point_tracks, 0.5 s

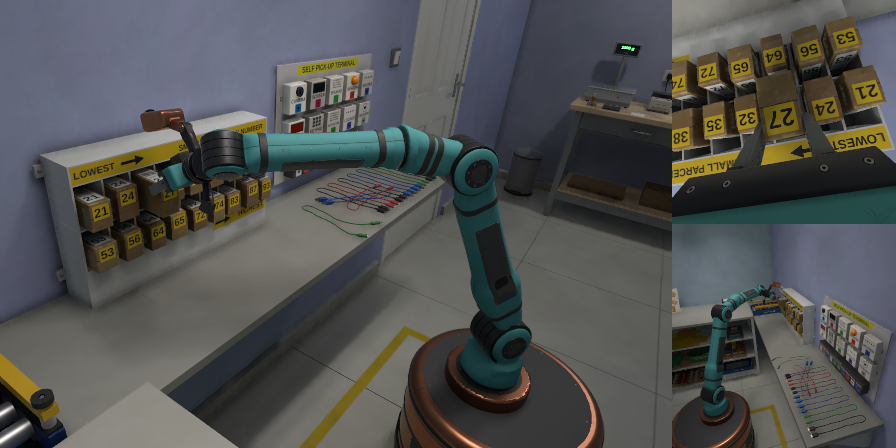R -385 -86 1060, -74 22 64, -55 34 -76, 48. Base. Camera 728, 9 -89 -46
0: (193.9, 169.3, 0.984)
1: (177.0, 180.7, 1.086)
2: (152.0, 189.1, 1.034)
base: (0.000, 0.000, 0.000)

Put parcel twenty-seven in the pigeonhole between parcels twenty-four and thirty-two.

0: (177.4, 165.2, 1.011)
1: (161.7, 176.6, 1.112)
2: (137.8, 184.2, 1.063)
